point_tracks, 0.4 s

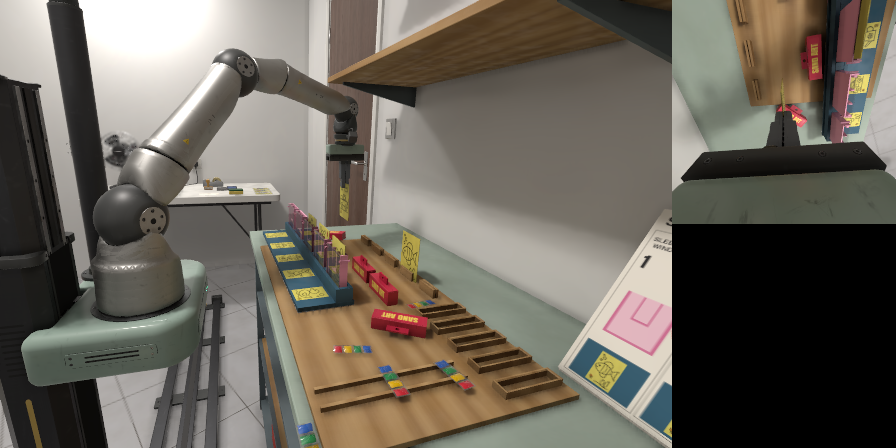R 27 -127 1071, -1 97 25, -95 7 -30, 0. Base. Camera 364, 3 -97 -26
0: (344.1, 143.8, 1.041)
1: (346.6, 182.7, 1.074)
2: (340.5, 183.0, 1.068)
base: (0.000, 0.000, 0.000)

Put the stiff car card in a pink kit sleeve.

0: (311.4, 131.2, 1.006)
1: (315.8, 171.7, 1.040)
2: (309.3, 172.0, 1.034)
